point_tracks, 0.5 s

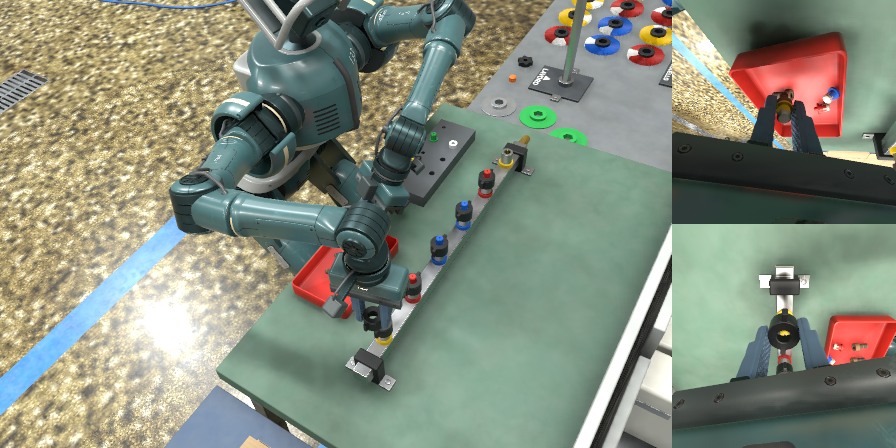R 59 147 983, 11 66 74, -93 -21 32, 31. L 55 3 1219, -33 76 56, 44 65 -62, 18. Base. Camera 986, -11 -66 -74
0: (367.0, 269.2, 0.894)
1: (387.6, 318.9, 0.974)
2: (357.2, 310.8, 0.991)
10: (385.6, 176.0, 1.152)
11: (367.5, 230.8, 1.207)
12: (358.5, 218.3, 1.231)
base: (0.000, 0.000, 0.000)

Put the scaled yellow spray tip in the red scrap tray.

0: (367.0, 269.2, 0.894)
1: (378.4, 316.4, 0.979)
2: (366.3, 313.2, 0.986)
10: (386.4, 187.6, 1.176)
11: (367.5, 239.4, 1.234)
12: (360.9, 230.2, 1.252)
